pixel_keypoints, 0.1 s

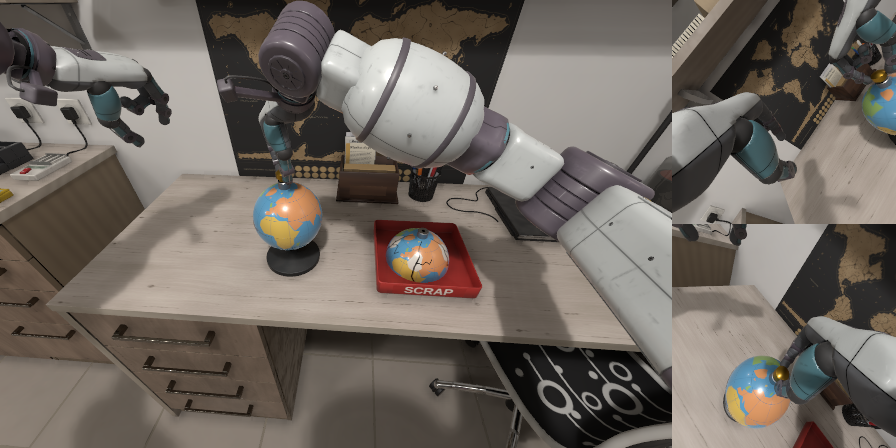R -110 -112 574, 1 78 62, -37 -57 73, 12, tips 19 35 153, 24 79 155, 9 55 86. L -360 -188 529, -9 43 90, -48 77 -42, 27, tips 21 -25 153, 22 -91 155, 8 -54 93. Base. Camera 528, 0 -78 -63

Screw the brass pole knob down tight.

R437329498448425494444413502t499497500i501504500m500500500 L274266499305364502322343497t500501500i500500500m500500500 B500500500
